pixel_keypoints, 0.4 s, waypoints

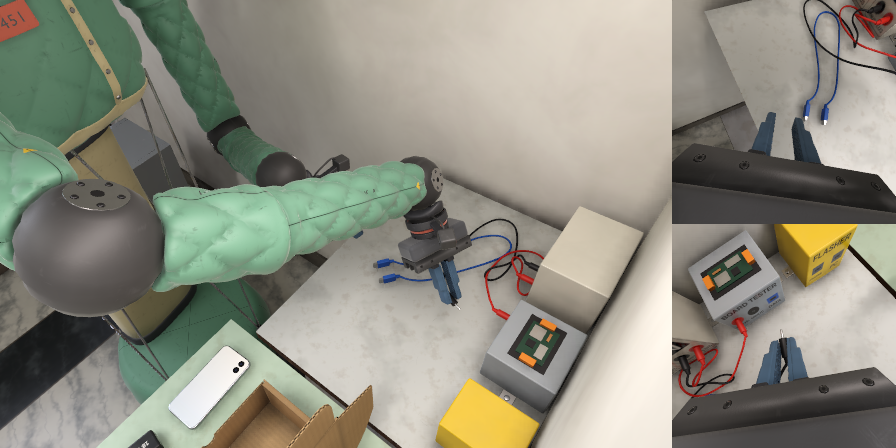R 199 122 828, 34 90 27, -87 41 -27, 10. L 36 4 958, 63 41 66, 23 72 -66, 24. Base. Camera 810, -9 -66 -75

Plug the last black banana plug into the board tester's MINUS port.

R608552502639624514633635512 L478463499 B500500500
